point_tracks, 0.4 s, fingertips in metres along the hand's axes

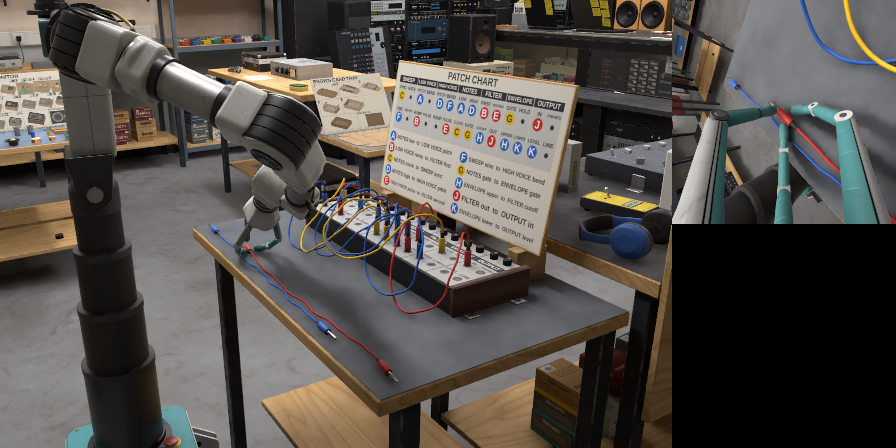R -211 52 1625, -29 49 82, 33 86 -39, 25, tips 0 -19 199, 16 9 199, -16 9 199. Base. Camera 607, -2 -94 -34
0: (257.8, 220.2, 1.526)
1: (245.9, 236.4, 1.634)
2: (250.9, 252.4, 1.616)
3 thumb: (0.000, -0.019, 0.199)
4 index: (0.016, 0.009, 0.199)
5 middle: (-0.016, 0.009, 0.199)
base: (0.000, 0.000, 0.000)

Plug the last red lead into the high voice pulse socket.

0: (258.1, 223.2, 1.528)
1: (246.5, 240.0, 1.635)
2: (251.0, 254.3, 1.620)
3 thumb: (0.000, -0.016, 0.200)
4 index: (0.014, 0.008, 0.199)
5 middle: (-0.013, 0.007, 0.200)
